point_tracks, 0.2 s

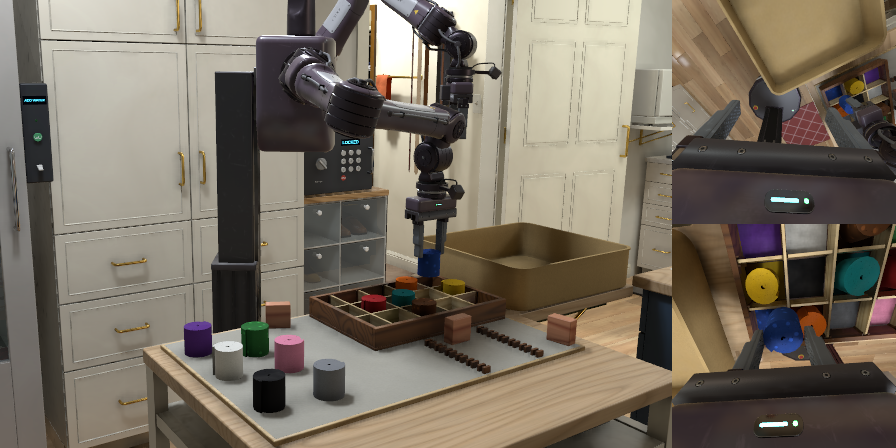R 206 58 1629, -2 98 21, -83 10 -55, 51. L 299 -227 1811, -1 98 21, 2 21 -98, 110. Base. Camera 523, 1 -98 -21
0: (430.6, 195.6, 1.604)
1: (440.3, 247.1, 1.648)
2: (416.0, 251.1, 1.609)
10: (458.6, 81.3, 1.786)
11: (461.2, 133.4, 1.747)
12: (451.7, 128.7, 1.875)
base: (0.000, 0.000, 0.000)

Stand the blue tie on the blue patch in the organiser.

0: (433.3, 197.8, 1.627)
1: (441.2, 248.6, 1.669)
2: (420.6, 252.1, 1.636)
10: (458.7, 81.3, 1.786)
11: (461.2, 133.3, 1.747)
12: (451.8, 128.8, 1.874)
